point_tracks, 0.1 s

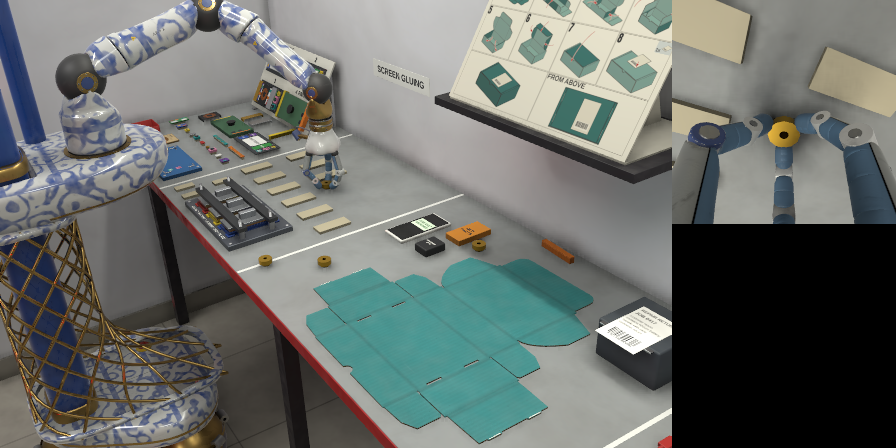R -25 -109 1903, 8 88 46, 94 -22 26, 25, tips 0 -20 146, 18 10 146, -18 10 146. Base. Camera 808, -7 -88 -47
0: (321.3, 138.1, 1.848)
1: (317.4, 183.1, 1.897)
2: (333.5, 179.5, 1.909)
3: (0.000, -0.020, 0.146)
4: (0.018, 0.010, 0.146)
5: (-0.018, 0.010, 0.146)
base: (0.000, 0.000, 0.000)

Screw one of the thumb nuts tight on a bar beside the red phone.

0: (320.9, 132.9, 1.841)
1: (319.7, 177.6, 1.893)
2: (330.5, 175.3, 1.901)
3: (0.000, -0.014, 0.144)
4: (0.010, 0.006, 0.143)
5: (-0.010, 0.006, 0.143)
